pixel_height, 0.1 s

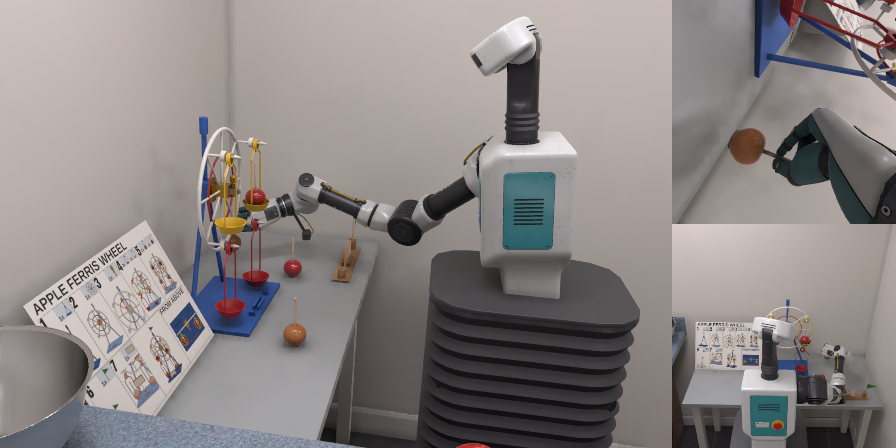R -262 630 1709, -88 34 32, -34 0 -94, 0, tips 15 39 124, 16 56 125, 6 44 67, -9 41 60, -21 41 53. Base. Camera 738, 1 34 94, 100 -4 0

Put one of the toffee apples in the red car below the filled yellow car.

R243208161500498500500t501505498i501496499m500500500r500500500l500500500 B500500500
